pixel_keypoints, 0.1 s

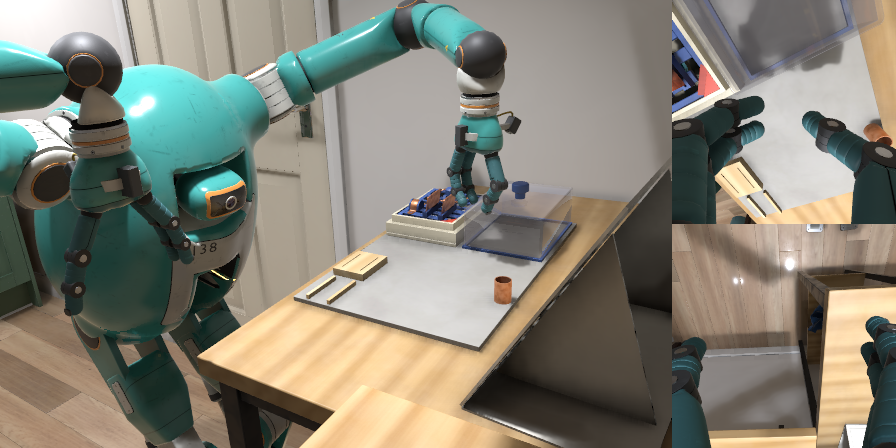R -240 59 682, 8 93 35, 57 -33 75, 126, tips 0 -75 146, 12 74 147, -12 74 147. L 235 -39 969, 7 92 38, 44 32 -84, 31, tips 0 24 145, 12 -24 146, -12 -24 146. Base. Camera 437, -8 -93 -35

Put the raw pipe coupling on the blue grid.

R274426500239613500344539500 L649373450657490452638478450t500499500i500501500m500501500 B500500500
